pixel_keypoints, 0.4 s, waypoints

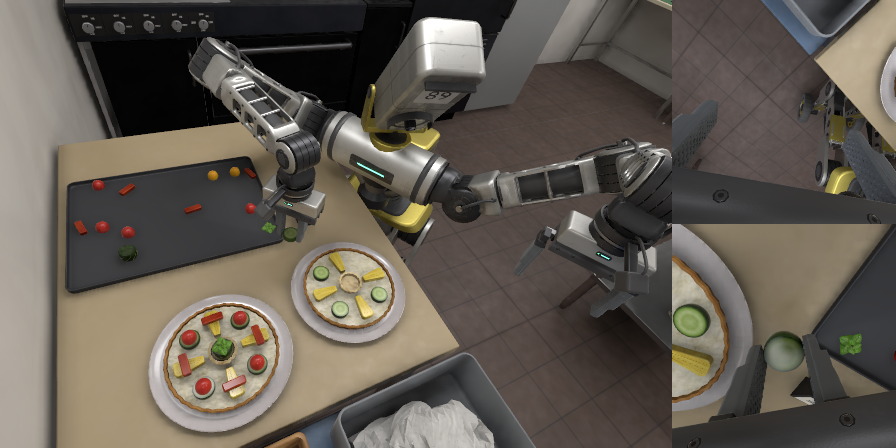R -95 17 774, -15 65 74, -92 -36 13, 33. L 346 98 573, -14 66 74, -83 -48 27, 110. Base. Camera 675, 14 -66 -74

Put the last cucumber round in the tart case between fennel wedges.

R510469508511534507490522506 L773520500 B500500500
